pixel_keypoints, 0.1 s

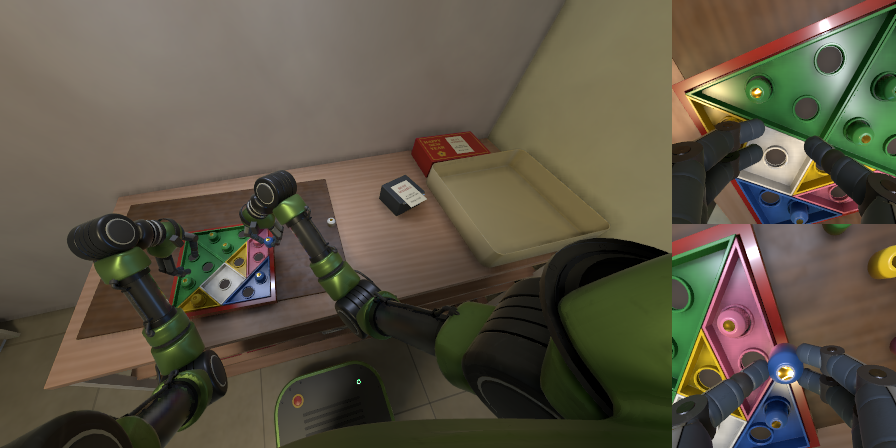R -210 49 739, 0 59 81, 100 1 0, 20, tips 0 -19 145, 12 18 147, -12 18 147. L -406 103 662, -1 60 80, 27 -77 58, 32, tips 0 25 146, 12 -24 147, -12 -24 146. Base. Camera 714, 0 -60 -80

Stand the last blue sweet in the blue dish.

R405522434414556440423553444t500508497i500493498m500493498 L328518500359540504346569497t500499500i500500500m500500500 B500500500
